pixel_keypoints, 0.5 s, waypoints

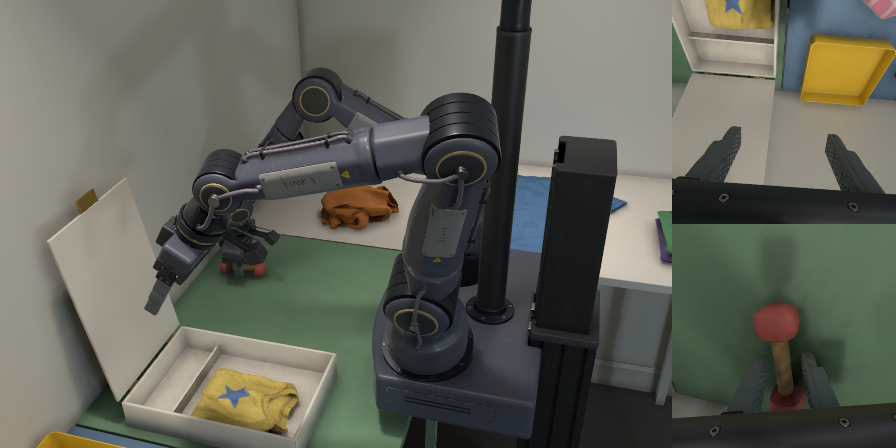R -226 101 1750, -2 65 76, -24 74 -63, 33. L -250 96 1092, -45 68 58, -31 49 -82, 81. Base. Camera 984, -3 -86 -50

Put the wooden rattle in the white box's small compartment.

R402515501409551500403573502 L361514500 B500500500
